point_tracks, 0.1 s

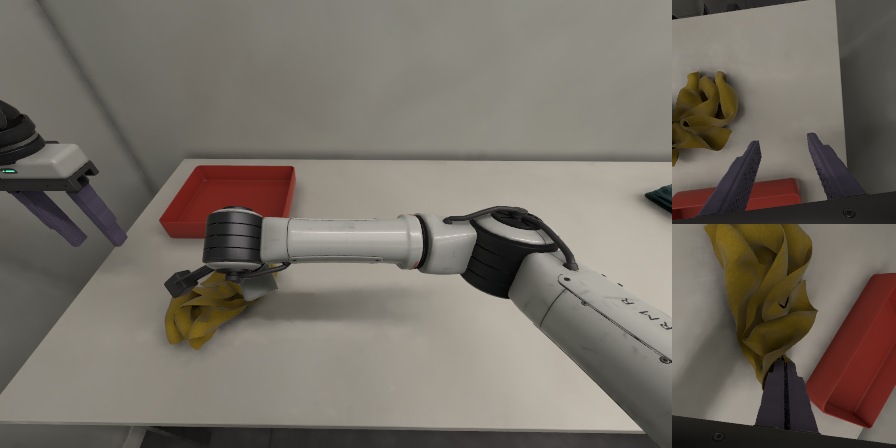R -162 82 536, -20 24 95, -40 -90 15, 2. L -414 23 460, 0 71 71, -100 0 0, 61. Base. Head 0 45. Camera 1304, 0 -71 -71
0: (248.5, 255.8, 0.423)
1: (256.9, 268.4, 0.535)
2: (253.0, 258.3, 0.538)
10: (42.1, 179.3, 0.375)
11: (72.6, 236.3, 0.459)
12: (119.4, 236.3, 0.460)
base: (0.000, 0.000, 0.000)
head: (0.001, 0.786)

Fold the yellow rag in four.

0: (256.5, 250.1, 0.411)
1: (263.7, 264.8, 0.523)
2: (259.1, 253.2, 0.527)
10: (42.2, 179.4, 0.375)
11: (72.6, 236.4, 0.459)
12: (119.4, 236.4, 0.460)
head: (0.000, 0.786)
